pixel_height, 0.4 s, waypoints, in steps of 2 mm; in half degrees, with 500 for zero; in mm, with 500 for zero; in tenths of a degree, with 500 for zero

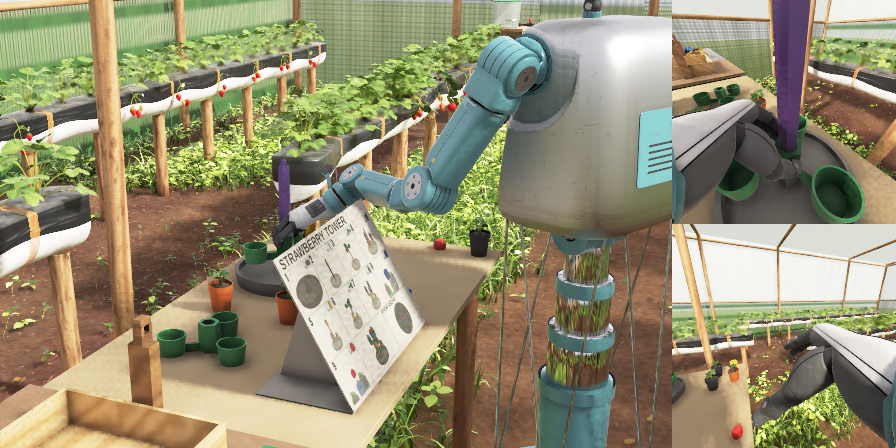R 462 469 2287, -76 64 -14, -42 -31 85, 96, tips 15 -12 123, 21 106 124, 4 106 125. L -122 672 2027, -50 76 41, 64 1 77, 38, tips 15 -20 124, 21 -73 125, 4 -74 125. Base. Camera 1520, 0 30 95, 100 0 0

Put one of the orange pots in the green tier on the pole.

R512131526 L288231432500501500515t500508500i500492500m500493500
